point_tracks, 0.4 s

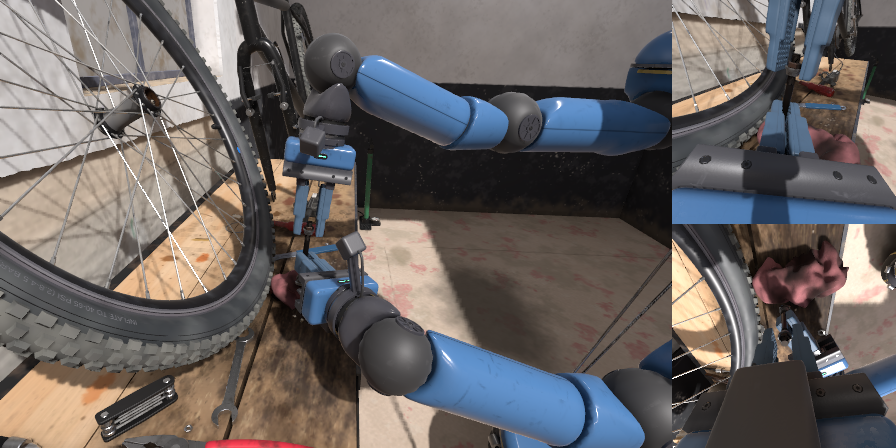R -40 2 554, -16 94 31, 98 13 13, 22. L -45 60 565, -47 -34 81, 87 -1 50, 7. Camera 373, 3 -91 -41
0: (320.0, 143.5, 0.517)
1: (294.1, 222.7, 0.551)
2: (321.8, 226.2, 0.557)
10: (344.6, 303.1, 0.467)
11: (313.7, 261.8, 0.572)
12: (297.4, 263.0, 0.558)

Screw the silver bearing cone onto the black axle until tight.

0: (320.3, 143.4, 0.518)
1: (299.2, 226.7, 0.537)
2: (317.0, 222.0, 0.571)
10: (344.7, 303.0, 0.467)
11: (311.6, 261.9, 0.570)
12: (299.7, 262.7, 0.560)
